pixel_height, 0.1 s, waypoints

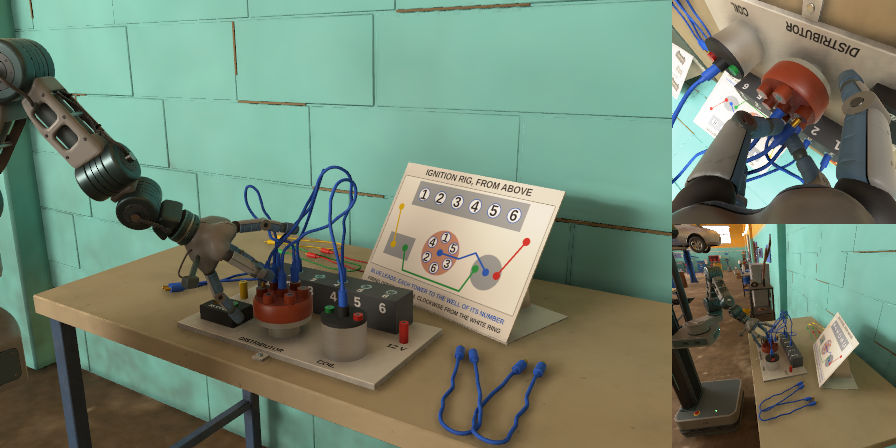R -142 411 1149, 75 60 29, -38 3 92, 9, tips 0 -14 156, 97 0 156, 0 14 156, -96 0 157. Base. Camera 529, -1 27 96, 100 2 0

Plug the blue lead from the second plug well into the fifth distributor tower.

R263273115499500501491t500516491i501500500m500474483r498500499 B500500500
